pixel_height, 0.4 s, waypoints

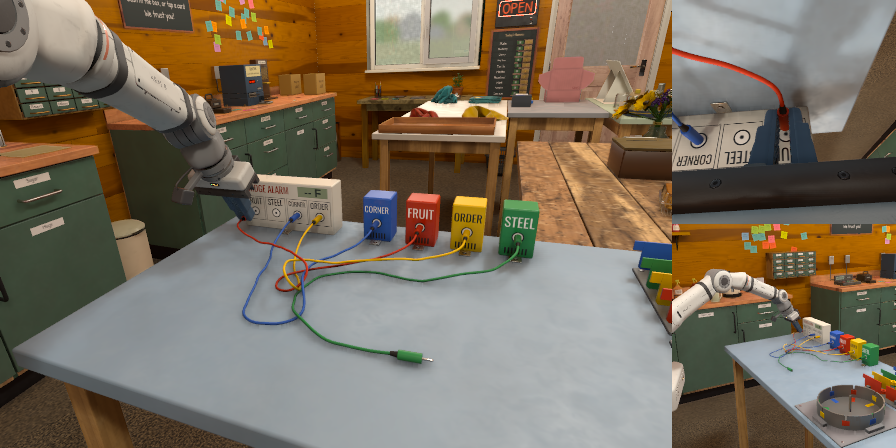R -191 267 748, 19 86 47, -93 0 37, 9. Camera 312, -2 37 93, 100 4 0

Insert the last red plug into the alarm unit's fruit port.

R248209046500500500491
